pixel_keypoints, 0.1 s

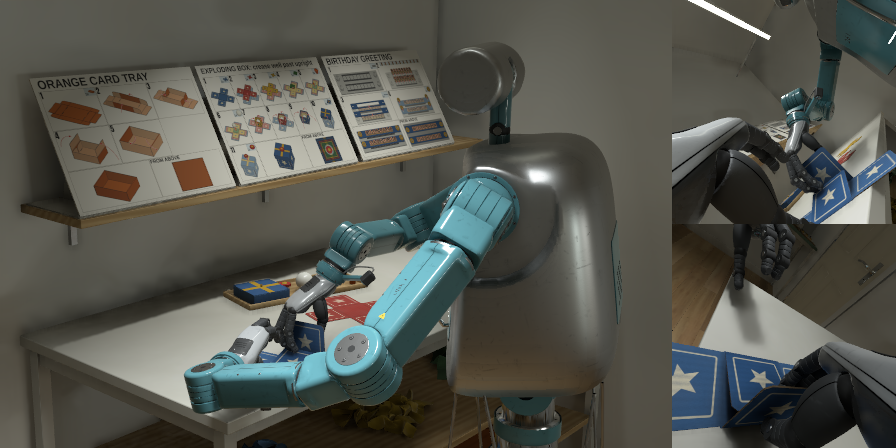R -61 239 1984, 0 97 23, -93 8 -35, 28, tips 16 30 123, 21 70 125, 4 76 125. L -122 246 1805, 25 40 88, -20 91 -36, 70, tips 15 -4 124, 21 -89 126, 4 -89 125. Base. Camera 740, 1 -97 -24

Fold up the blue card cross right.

R468591500482678494455676505t499490501i500503500m500497501 L411671500427735501438668499t500500500i500500500m500500500
